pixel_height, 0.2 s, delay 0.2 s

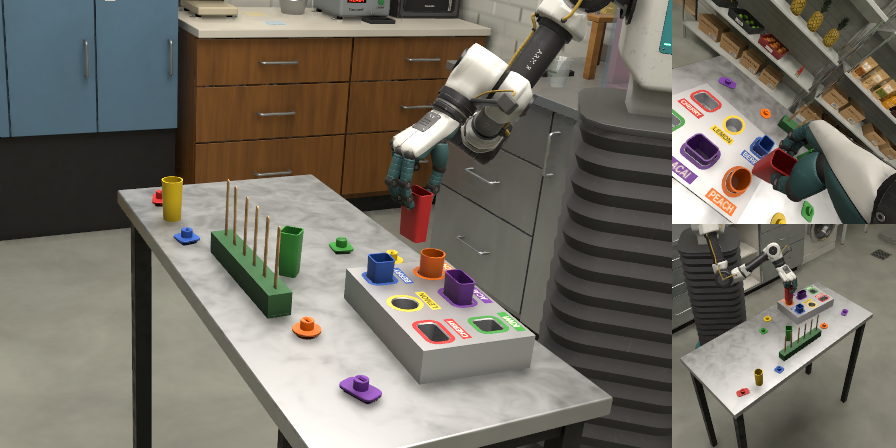R 163 465 1336, 1 100 -1, -87 0 -49, 23, tips 15 27 124, 24 64 126, 6 65 125, -10 42 56, -22 42 51. Base. Camera 641, 3 36 93, 100 -7 0

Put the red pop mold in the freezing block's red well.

R428224171501508500485t502518495i499490497m500493498r500499501l501500500 B500500500
